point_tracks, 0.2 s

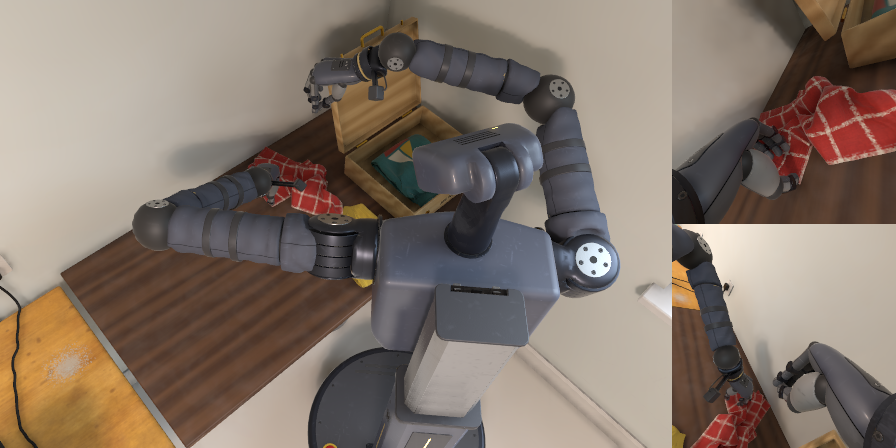R -39 -255 1261, -29 50 81, -94 -31 -15, 0, tips 13 44 121, 23 50 126, 3 51 126, -13 51 122, -27 53 109. L -170 -82 1567, -3 52 85, -6 85 -52, 34, tips 15 -22 125, 21 -71 125, 4 -71 125, -13 -72 122, -28 -74 109. Base. Camera 1266, 4 -57 -82
0: (333.0, 65.2, 1.163)
1: (321.3, 106.8, 1.262)
2: (312.6, 103.6, 1.259)
3: (0.013, 0.044, 0.121)
4: (0.023, 0.050, 0.126)
5: (0.003, 0.051, 0.126)
6: (-0.013, 0.051, 0.122)
7: (-0.027, 0.053, 0.109)
10: (268.7, 165.5, 1.465)
11: (270.6, 200.8, 1.553)
12: (272.9, 184.2, 1.581)
13: (0.015, -0.022, 0.125)
14: (0.021, -0.071, 0.125)
15: (0.004, -0.071, 0.125)
16: (-0.013, -0.072, 0.122)
17: (-0.028, -0.074, 0.109)
base: (0.000, 0.000, 0.000)

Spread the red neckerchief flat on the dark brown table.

0: (332.9, 65.2, 1.163)
1: (321.3, 106.8, 1.262)
2: (312.6, 103.6, 1.259)
3: (0.013, 0.045, 0.121)
4: (0.024, 0.051, 0.126)
5: (0.003, 0.049, 0.125)
10: (268.7, 165.7, 1.466)
11: (270.6, 201.0, 1.554)
12: (272.9, 184.5, 1.582)
15: (0.004, -0.072, 0.126)
16: (-0.013, -0.072, 0.121)
